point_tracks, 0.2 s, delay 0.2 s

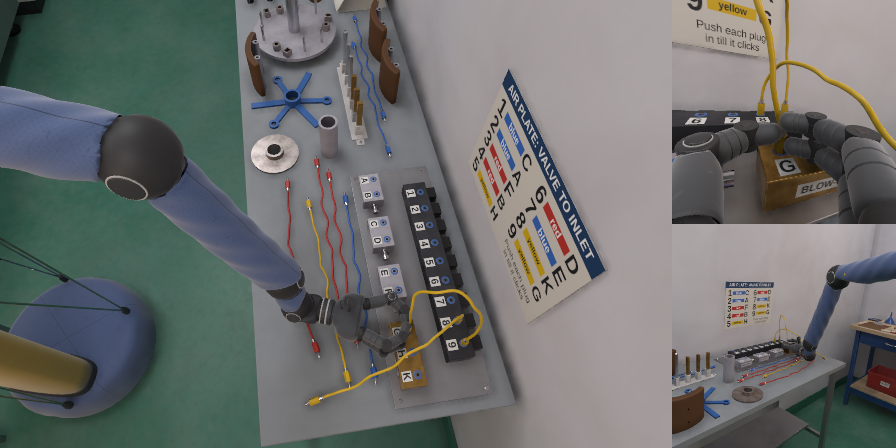R 167 237 969, 98 17 -9, -20 83 -52, 0, tips 0 -14 160, 15 4 159, -15 11 161. Base. Camera 1041, -1 -47 -88
0: (356.5, 316.5, 0.980)
1: (408.8, 322.6, 0.975)
2: (407.9, 331.0, 0.964)
3: (0.000, -0.014, 0.160)
4: (0.015, 0.004, 0.159)
5: (-0.015, 0.011, 0.161)
base: (0.000, 0.000, 0.000)

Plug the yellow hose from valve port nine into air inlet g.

0: (356.2, 316.8, 0.984)
1: (408.4, 323.1, 0.977)
2: (407.4, 331.5, 0.967)
3: (0.000, 0.005, 0.146)
4: (0.015, -0.007, 0.151)
5: (-0.015, -0.006, 0.151)
